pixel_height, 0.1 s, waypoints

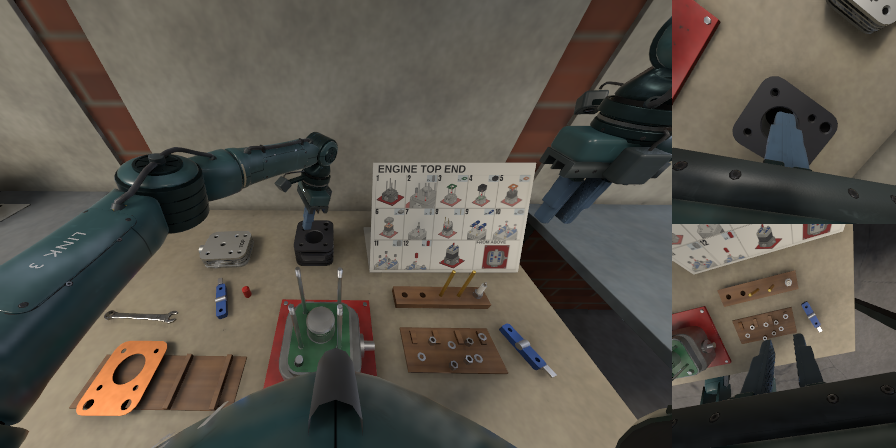R 332 210 264, 0 100 1, 100 0 -1, 23. L -79 405 461, -21 97 -10, -38 1 92, 0. Base. Head 0 41. Camera 527, 0 66 75, 100 0 0

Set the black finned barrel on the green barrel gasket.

R556213316500500500500 L306225116500579509501 B500500500 E498497
